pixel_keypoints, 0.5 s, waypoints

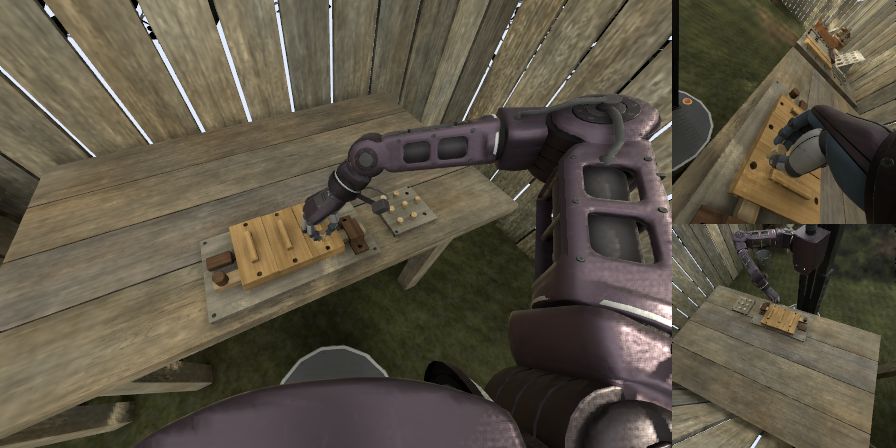R -29 20 496, 1 57 82, -95 27 -17, 12, tips 13 27 104, 20 51 105, 5 51 105, -8 34 52, -18 34 47. Base. Camera 536, 0 -58 -82

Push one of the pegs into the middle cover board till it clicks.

R444493508460537505451542507t500504499i500497499m500499500r500500500l500500500 B500500500
